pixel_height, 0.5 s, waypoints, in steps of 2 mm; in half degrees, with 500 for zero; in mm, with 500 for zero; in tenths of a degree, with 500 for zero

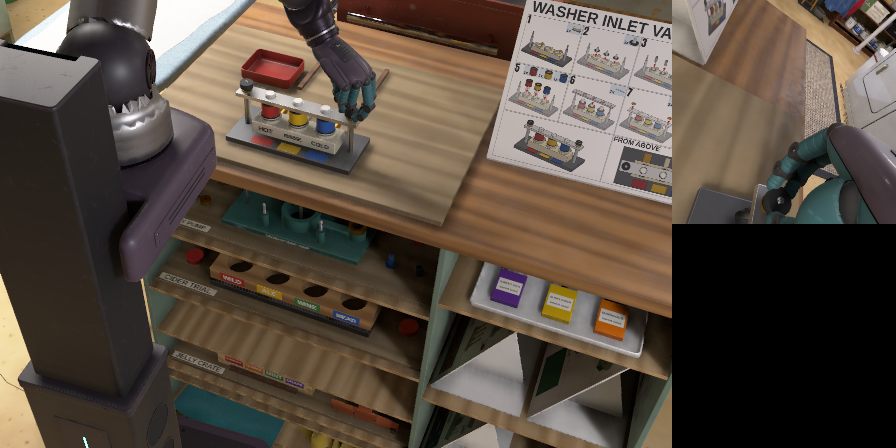R 54 855 1217, 0 100 0, 79 0 -61, 14, tips 12 31 124, 25 59 125, 6 61 125, -10 43 56, -22 41 51. Base. Camera 1856, 2 68 73, 100 -3 0

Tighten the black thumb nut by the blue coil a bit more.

R350109500499523501486t509527490i497488495m499484493r500499500l500500500 B500500500
